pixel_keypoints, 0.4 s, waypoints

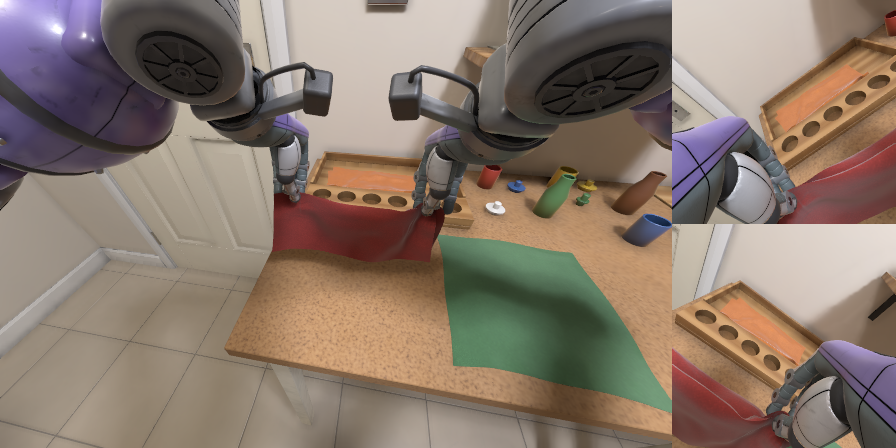R 125 -22 322, 0 74 67, 17 -66 73, 0, tips 16 46 121, 26 55 125, 4 56 124, -12 51 122. L -60 -44 346, 0 74 67, -17 66 -73, 0, tips 16 -45 122, 20 -59 125, 5 -56 124, -13 -52 122. Base. Head 8 42. Camera 361, 0 -74 -67

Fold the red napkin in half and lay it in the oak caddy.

R621335500591481495590465505t503522488i494483492m500492496r500500500 L446319498t502476488i500519492m500507497r500500500 B500500500
